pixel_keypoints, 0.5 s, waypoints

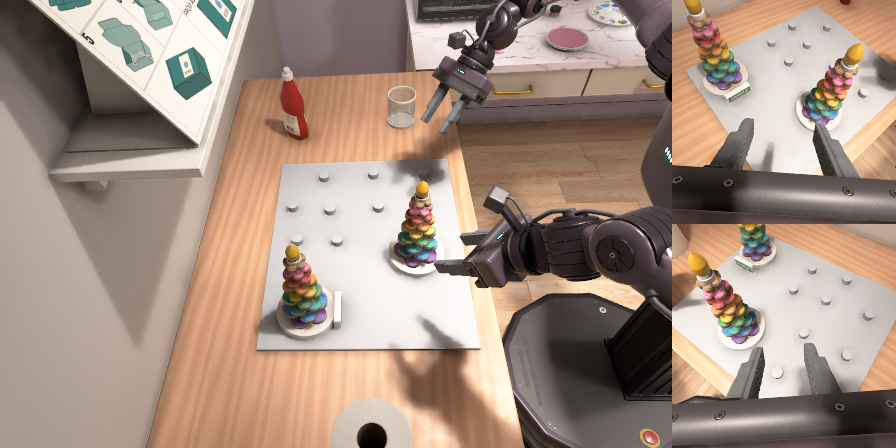R 207 -211 967, -50 81 30, -61 -58 53, 40. L 190 45 737, -46 9 88, 69 -59 42, 60. Camera 856, -7 -63 -77

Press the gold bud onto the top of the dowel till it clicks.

R632269500609357500588337500 L684551485634531487606580485
